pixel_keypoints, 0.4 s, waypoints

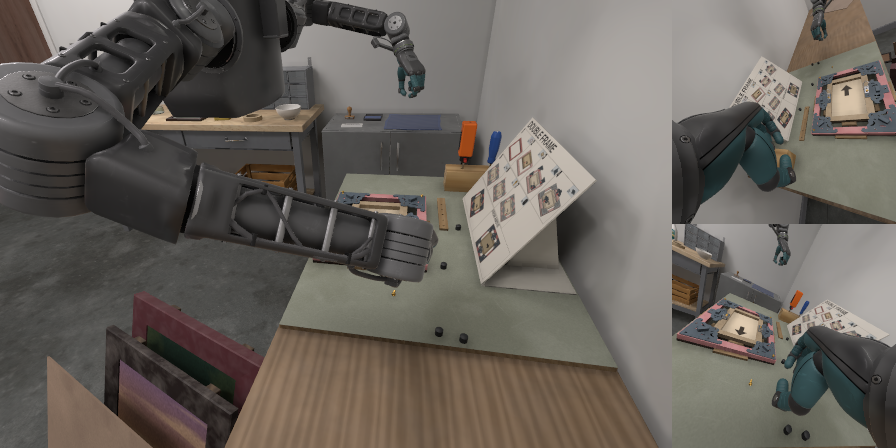R 121 79 634, 5 65 76, 47 -68 56, 10, tips 17 29 106, 17 65 108, 6 43 74, -10 40 66. L 232 -406 1134, 4 85 52, -40 -46 79, 10, tips 17 -29 107, 18 -65 108, 6 -43 74, -10 -40 66. Base. Camera 1392, -5 -85 -52

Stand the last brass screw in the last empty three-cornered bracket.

R567515580556580573568568562t500500500i500500500m500500500r500500500 L573250500569310497572312503t500500500i500501500m500500500r500500500 B500500500
